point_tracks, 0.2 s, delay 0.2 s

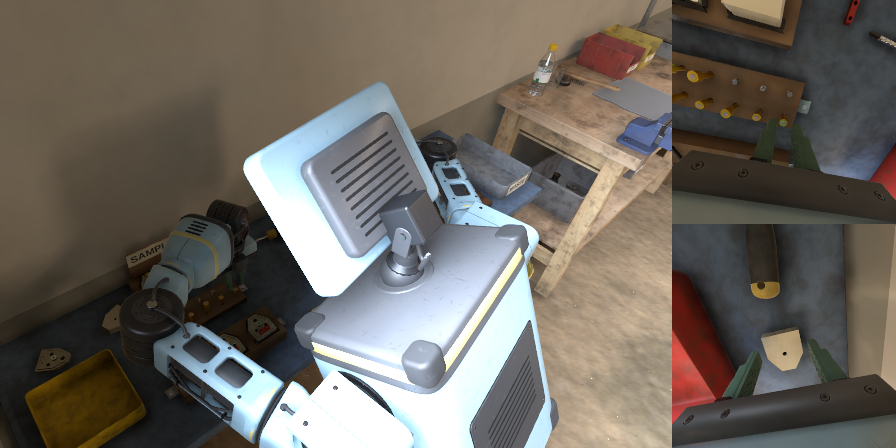R -57 -52 1418, -7 73 68, -66 -54 51, 64. L -246 140 1153, -7 73 68, 74 -41 53, 21. Base. Camera 973, 7 -73 -68
0: (317.7, 173.5, 1.336)
1: (325.0, 213.3, 1.396)
2: (306.8, 198.4, 1.440)
10: (229.6, 246.2, 1.072)
11: (240.7, 276.8, 1.164)
12: (226.1, 284.9, 1.142)
base: (0.000, 0.000, 0.000)

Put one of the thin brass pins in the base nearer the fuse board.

0: (317.7, 173.5, 1.337)
1: (325.0, 213.3, 1.396)
2: (306.8, 198.4, 1.440)
10: (229.5, 251.1, 1.085)
11: (240.4, 281.0, 1.177)
12: (226.0, 289.1, 1.156)
